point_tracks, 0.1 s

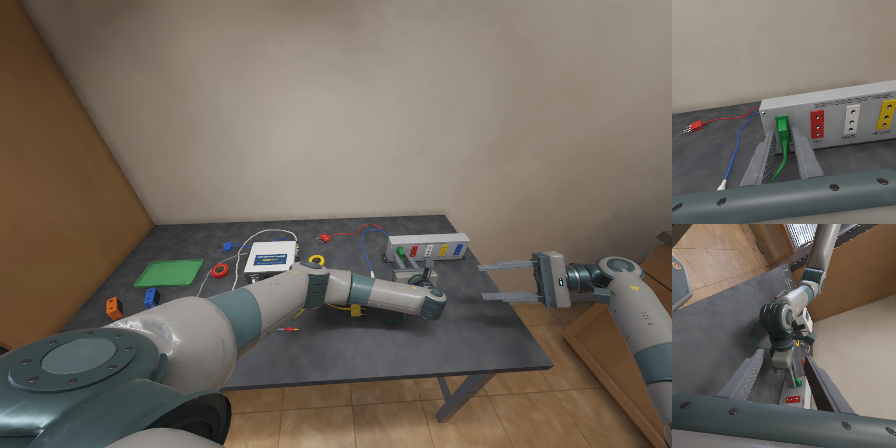R 403 158 636, -91 15 38, -18 -98 -4, 68. L 241 121 877, -6 -36 93, 100 -4 5, 28. Base. Head 29 38. Camera 694, 0 -79 -61
0: (538.9, 278.6, 0.590)
1: (486.4, 297.1, 0.637)
2: (481.3, 265.6, 0.634)
10: (411.0, 273.4, 0.765)
11: (405.8, 255.1, 0.878)
12: (393.2, 255.7, 0.875)
base: (0.000, 0.000, 0.000)
head: (0.506, 0.655)

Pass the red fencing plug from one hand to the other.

10: (413.6, 276.6, 0.741)
11: (407.8, 257.4, 0.854)
12: (394.9, 258.0, 0.851)
